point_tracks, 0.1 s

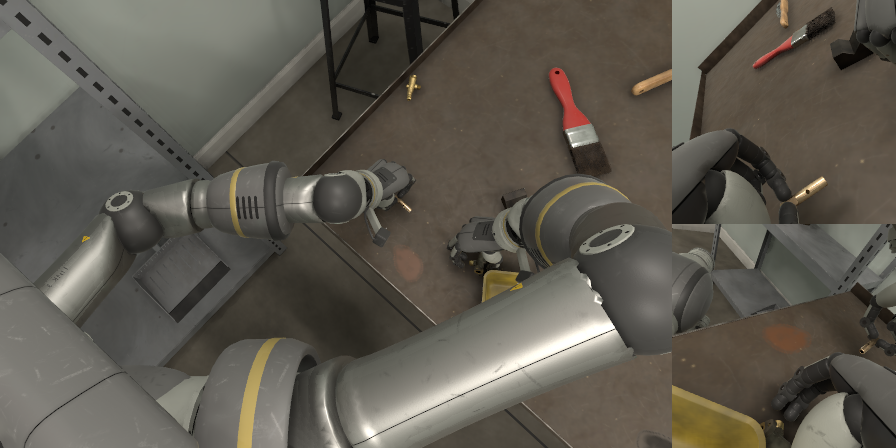R 237 66 850, 24 50 83, -89 -24 40, 35, tips 12 15 105, 20 62 105, 5 63 105, -8 33 56, -17 33 50. L 108 -46 892, 17 30 94, -70 71 -9, 0, tips 15 -31 90, 17 -45 91, 5 -38 54, -8 -35 48, -18 -34 44. Camera 875, -18 -30 -94
0: (474.7, 227.0, 0.750)
1: (491.6, 266.7, 0.839)
2: (459.2, 258.0, 0.861)
3: (0.012, 0.015, 0.105)
4: (0.020, 0.062, 0.105)
5: (0.005, 0.063, 0.105)
6: (-0.008, 0.033, 0.056)
7: (-0.017, 0.033, 0.050)
10: (391.1, 170.4, 0.779)
11: (391.9, 201.0, 0.891)
12: (399.7, 193.0, 0.893)
13: (0.015, -0.031, 0.090)
14: (0.017, -0.045, 0.091)
15: (0.005, -0.038, 0.054)
16: (-0.008, -0.035, 0.048)
17: (-0.018, -0.034, 0.044)

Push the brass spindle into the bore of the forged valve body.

0: (475.0, 227.8, 0.752)
1: (489.7, 266.9, 0.842)
2: (461.9, 259.4, 0.861)
3: (0.012, 0.021, 0.104)
4: (0.019, 0.059, 0.106)
5: (0.005, 0.059, 0.105)
6: (-0.008, 0.033, 0.055)
7: (-0.017, 0.033, 0.049)
10: (391.3, 170.3, 0.780)
11: (392.0, 201.0, 0.891)
12: (399.8, 192.9, 0.893)
13: (0.015, -0.035, 0.089)
14: (0.017, -0.042, 0.089)
16: (-0.008, -0.035, 0.049)
